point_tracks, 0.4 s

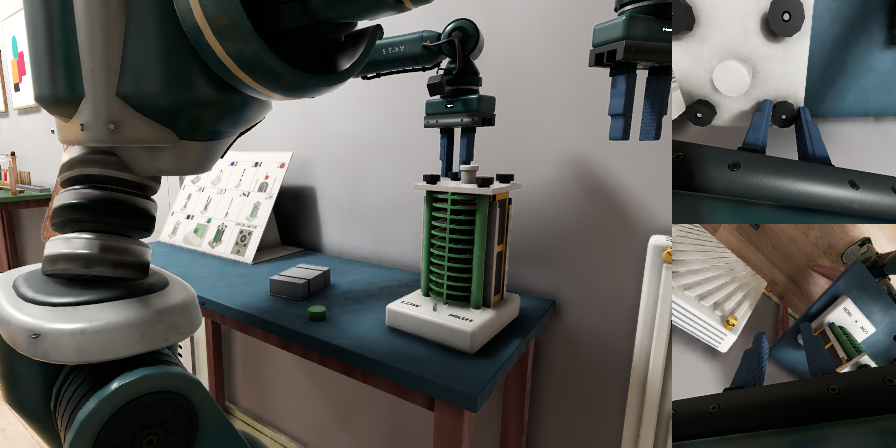R 356 -111 506, 0 98 18, -97 5 -25, 35. L 205 -91 730, 0 98 18, -60 -14 79, 26. Base. Camera 285, 0 -98 -18
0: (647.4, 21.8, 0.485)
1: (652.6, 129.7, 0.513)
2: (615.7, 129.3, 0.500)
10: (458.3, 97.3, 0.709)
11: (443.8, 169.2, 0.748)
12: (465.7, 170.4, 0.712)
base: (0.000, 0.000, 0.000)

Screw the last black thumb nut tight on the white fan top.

0: (647.2, 21.6, 0.485)
1: (652.4, 129.5, 0.513)
2: (615.5, 129.1, 0.500)
10: (458.4, 97.3, 0.709)
11: (446.1, 169.3, 0.746)
12: (463.2, 170.4, 0.714)
